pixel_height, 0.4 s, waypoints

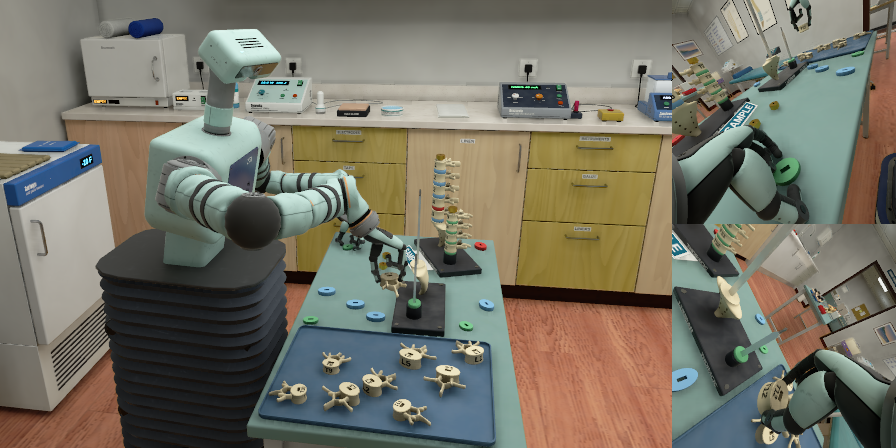R 105 578 1178, 1 98 -18, 100 0 7, 21, tips 12 16 104, 12 62 105, 5 37 54. L 25 726 1663, -26 93 -27, -73 0 69, 25, tips 13 -13 90, 14 -65 91, 5 -37 62. Base. Camera 724, 0 36 93, 100 1 0

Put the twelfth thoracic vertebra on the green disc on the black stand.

R401246196501426500485t501519496i502482496m500501499 L347248000500500500501t500500500i500500500m500500500 B500500500
